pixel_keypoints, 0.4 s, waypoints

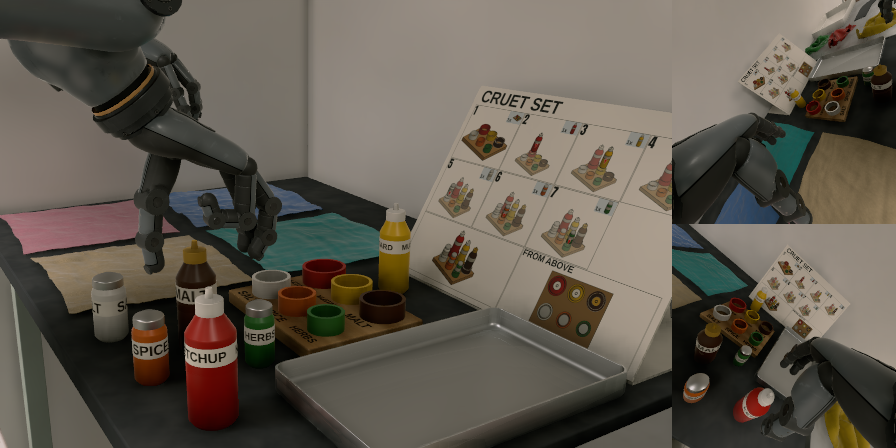R -118 21 693, 0 96 28, 85 -14 51, 75, tips 17 1 123, 28 92 125, 6 93 125, -13 40 67. L -269 -158 1119, 0 96 29, -100 -1 5, 96, tips 17 13 122, 29 -106 123, 6 -107 125, -18 -107 121. Base. Camera 390, 1 -96 -28

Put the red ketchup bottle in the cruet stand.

R374487542333689543422657537t500501500i500500500m500500500r500500500 L308208500 B500500500
